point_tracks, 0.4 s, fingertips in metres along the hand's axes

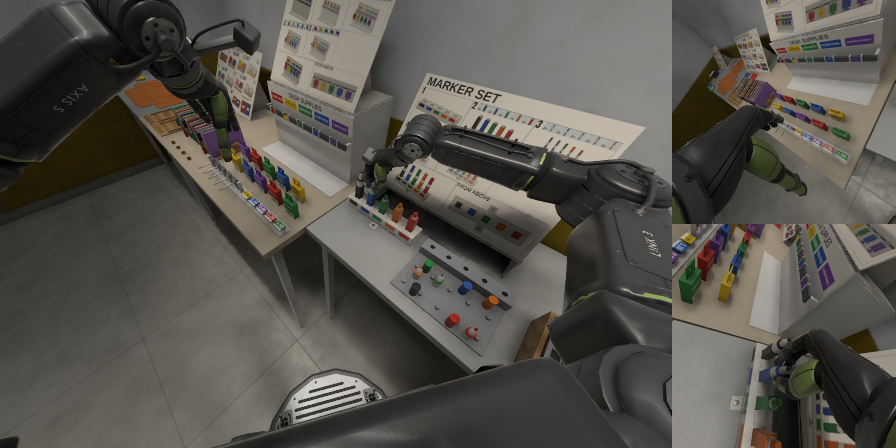R 110 -110 646, 0 66 75, -41 -69 60, 12, tips 15 33 124, 24 60 125, 6 60 125, -10 41 57, -22 41 51. L -211 -169 446, 0 66 75, 21 74 -64, 96, tips 15 12 123, 21 -106 124, 4 -106 125, -13 -107 122, -28 -104 102. Base. Camera 526, 0 -66 -75
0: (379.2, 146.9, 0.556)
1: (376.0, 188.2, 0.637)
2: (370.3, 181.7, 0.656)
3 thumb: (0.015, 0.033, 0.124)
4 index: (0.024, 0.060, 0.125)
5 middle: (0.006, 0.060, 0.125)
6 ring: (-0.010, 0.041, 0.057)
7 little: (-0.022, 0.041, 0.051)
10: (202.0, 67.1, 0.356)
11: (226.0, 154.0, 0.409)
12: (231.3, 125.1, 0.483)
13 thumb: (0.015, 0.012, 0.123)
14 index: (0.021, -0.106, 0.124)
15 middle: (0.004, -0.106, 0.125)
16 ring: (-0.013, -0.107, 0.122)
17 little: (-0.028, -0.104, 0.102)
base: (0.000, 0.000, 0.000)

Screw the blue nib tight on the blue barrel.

0: (378.9, 146.9, 0.557)
1: (371.7, 186.9, 0.641)
2: (373.9, 182.8, 0.653)
3 thumb: (0.017, 0.049, 0.119)
4 index: (0.022, 0.052, 0.123)
5 middle: (0.006, 0.050, 0.121)
6 ring: (-0.010, 0.043, 0.056)
7 little: (-0.021, 0.042, 0.051)
10: (201.9, 66.9, 0.356)
11: (225.9, 153.9, 0.409)
12: (231.2, 124.9, 0.483)
